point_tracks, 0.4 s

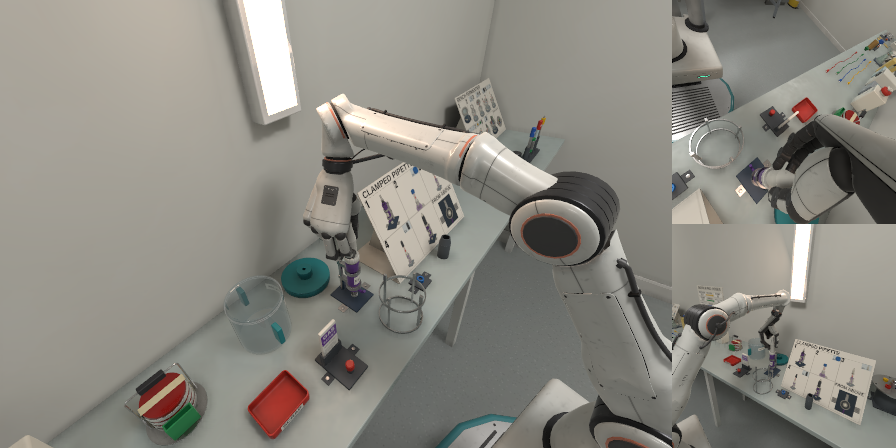R 34 47 748, 22 55 80, -36 81 -46, 24, tips 21 42 176, 34 88 177, 8 87 177, -14 61 80, -31 60 72. Base. Camera 702, -9 -79 -60
0: (338.7, 213.8, 0.652)
1: (351.8, 234.5, 0.758)
2: (345.7, 249.4, 0.738)
3: (0.021, 0.042, 0.176)
4: (0.034, 0.088, 0.177)
5: (0.008, 0.087, 0.177)
6: (-0.014, 0.061, 0.080)
7: (-0.031, 0.060, 0.072)
base: (0.000, 0.000, 0.000)

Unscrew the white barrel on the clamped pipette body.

0: (332.6, 211.6, 0.659)
1: (355.9, 233.6, 0.755)
2: (342.0, 249.1, 0.741)
3: (0.022, 0.037, 0.175)
4: (0.034, 0.093, 0.177)
5: (0.008, 0.094, 0.177)
6: (-0.014, 0.060, 0.082)
7: (-0.031, 0.059, 0.074)
